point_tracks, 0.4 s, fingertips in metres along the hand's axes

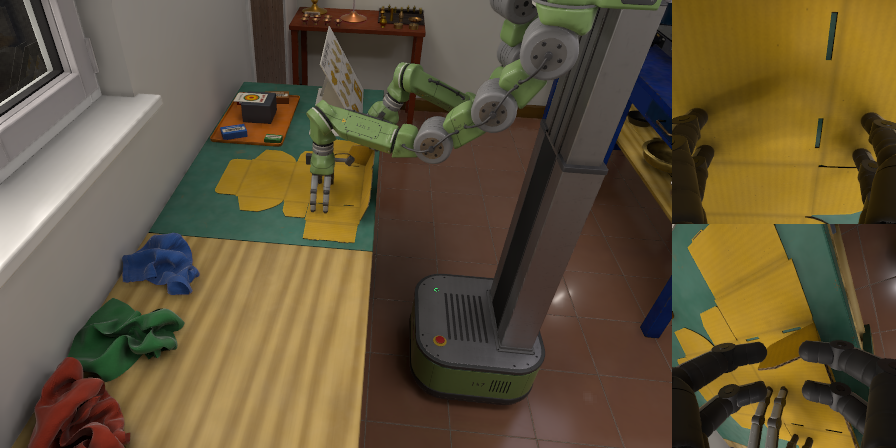R 97 -261 1598, -46 66 60, 78 62 -9, 24, tips 18 -20 131, 18 19 131, -18 22 130, -18 -22 131. L -41 -91 1504, -3 78 62, -11 62 -78, 126, tips 18 74 146, 18 -74 147, -18 -74 147, -18 74 147. Base. Camera 877, 2 -78 -62
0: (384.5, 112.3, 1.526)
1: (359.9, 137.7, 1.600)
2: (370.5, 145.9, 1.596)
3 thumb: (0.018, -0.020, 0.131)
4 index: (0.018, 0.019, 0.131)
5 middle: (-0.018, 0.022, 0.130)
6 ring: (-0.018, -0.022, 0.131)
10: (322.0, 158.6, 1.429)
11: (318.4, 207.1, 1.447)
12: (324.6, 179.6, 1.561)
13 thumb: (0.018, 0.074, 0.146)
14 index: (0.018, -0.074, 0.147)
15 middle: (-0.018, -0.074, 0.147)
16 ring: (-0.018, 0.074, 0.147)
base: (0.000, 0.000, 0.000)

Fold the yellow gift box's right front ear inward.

0: (351.9, 97.0, 1.557)
1: (336.2, 128.7, 1.632)
2: (349.2, 136.2, 1.602)
3 thumb: (0.018, -0.030, 0.131)
4 index: (0.018, 0.030, 0.131)
5 middle: (-0.018, 0.030, 0.131)
6 ring: (-0.018, -0.030, 0.131)
10: (322.3, 162.9, 1.437)
11: (319.2, 210.2, 1.458)
12: (324.9, 184.3, 1.565)
13 thumb: (0.018, 0.067, 0.149)
14 index: (0.018, -0.066, 0.149)
15 middle: (-0.018, -0.070, 0.148)
16 ring: (-0.018, 0.070, 0.148)
